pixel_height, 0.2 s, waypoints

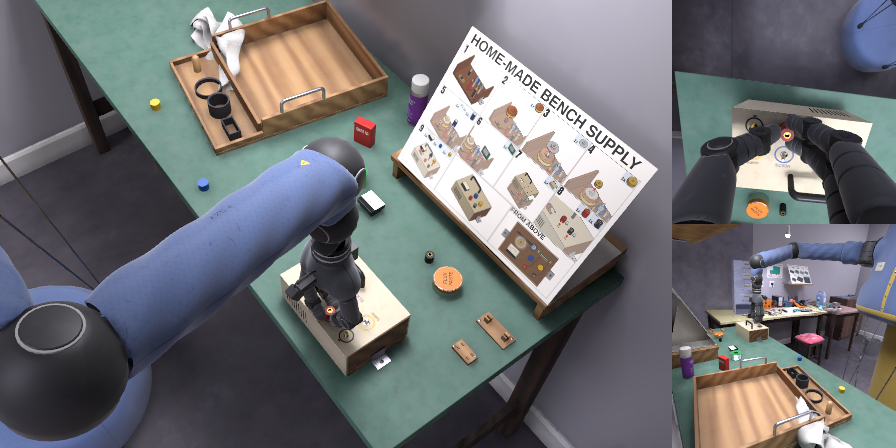R -10 1059 599, -1 100 -1, -63 0 78, 4, tips 0 -14 176, 15 11 178, -15 13 178. Base. Camera 1159, 0 80 59, 100 0 0

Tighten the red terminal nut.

R329310101499591499496t500508497i500495498m500492497 B500500500
